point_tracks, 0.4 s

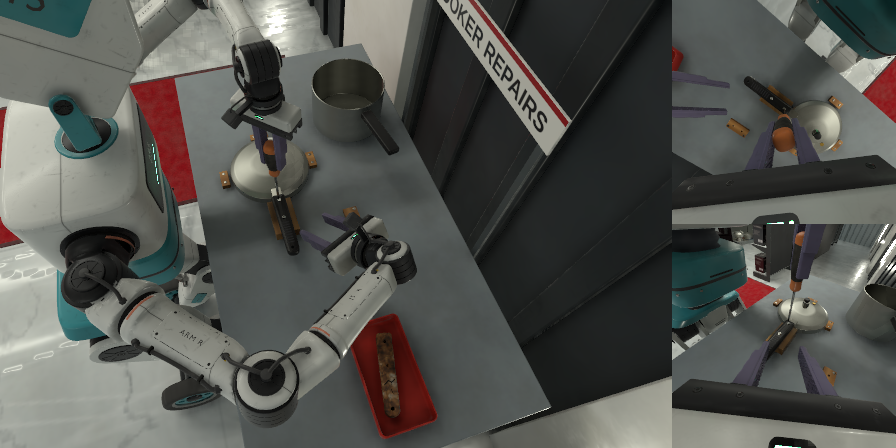R -42 7 976, -57 -23 79, 73 -58 36, 54. L -136 -139 960, -3 51 86, -89 -40 20, 29. Base. Camera 971, 2 -51 -86
0: (348.3, 240.7, 0.881)
1: (303.3, 236.1, 0.963)
2: (328.5, 216.7, 0.989)
10: (266.6, 119.7, 0.857)
11: (262.6, 154.8, 0.965)
12: (282.0, 163.2, 0.955)
base: (0.000, 0.000, 0.000)

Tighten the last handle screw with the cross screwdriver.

0: (348.4, 240.6, 0.881)
1: (303.4, 236.0, 0.962)
2: (328.6, 216.6, 0.989)
10: (266.2, 119.1, 0.857)
11: (264.1, 161.8, 0.955)
12: (280.5, 155.2, 0.965)
